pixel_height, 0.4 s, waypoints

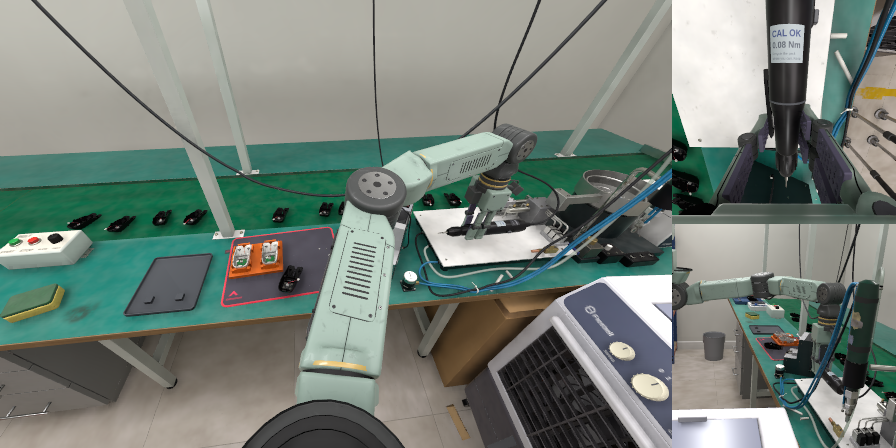R 377 468 515, 1 100 0, 12 0 -99, 32. Base. Camera 544, 0 66 75, 100 0 0

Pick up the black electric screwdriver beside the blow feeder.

R455223136502501444488 B500500500
